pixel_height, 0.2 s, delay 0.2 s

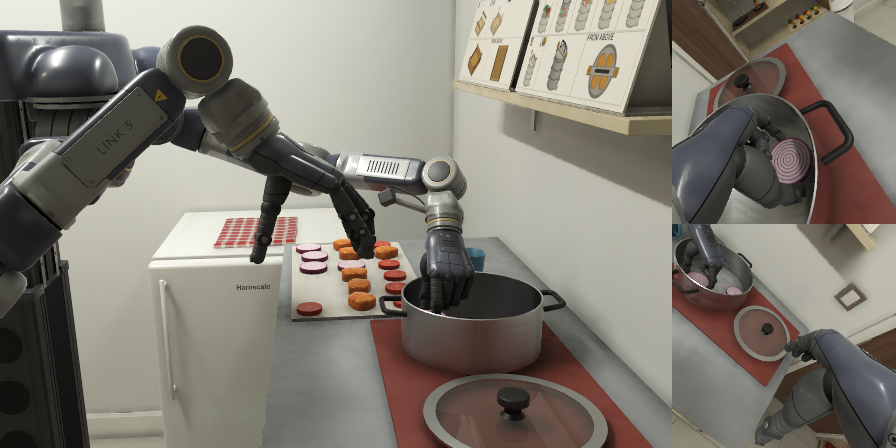R -34 219 738, 0 100 0, 98 0 22, 96, tips 15 -12 123, 21 106 124, 4 106 125, -13 107 122, -28 104 102. L 144 429 1051, -17 99 -1, -9 0 100, 39, tips 15 -9 124, 15 -83 125, 6 -43 67, -10 -41 60, -22 -41 54. Base. Camera 490, -1 25 97, 100 2 0

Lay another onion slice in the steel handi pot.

R309248271t500500500 L425332028500500500485t500497500i500503500m500500500r500500500l500500500 B500500500
